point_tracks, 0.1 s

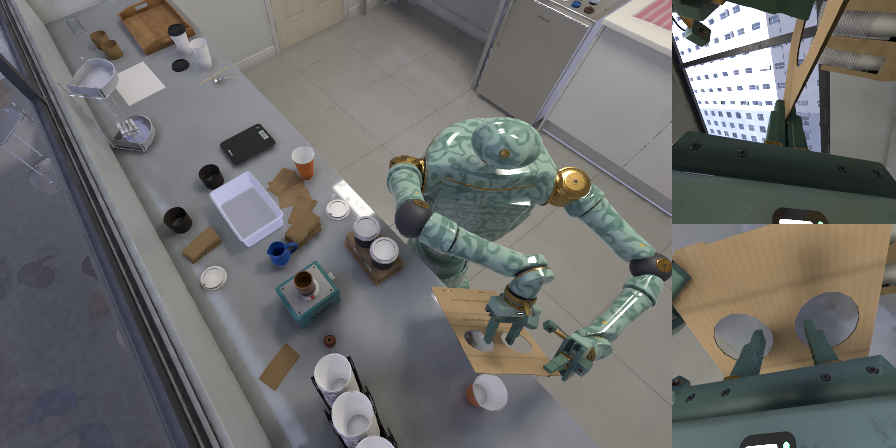R 418 294 880, -13 88 45, -99 -9 -13, 50. L 509 349 821, -86 12 -50, -13 89 45, 1. Base. Camera 1199, -5 -49 -87
0: (515.6, 301.2, 0.825)
1: (510.8, 338.3, 0.884)
2: (485.4, 337.1, 0.875)
10: (573.3, 353.0, 0.881)
11: (546.0, 371.8, 0.826)
12: (549.6, 365.7, 0.816)
base: (0.000, 0.000, 0.000)

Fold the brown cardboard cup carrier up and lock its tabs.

0: (515.6, 299.9, 0.824)
1: (511.2, 337.0, 0.883)
2: (485.6, 335.9, 0.875)
10: (573.4, 353.1, 0.881)
11: (546.2, 371.7, 0.825)
12: (549.6, 365.9, 0.816)
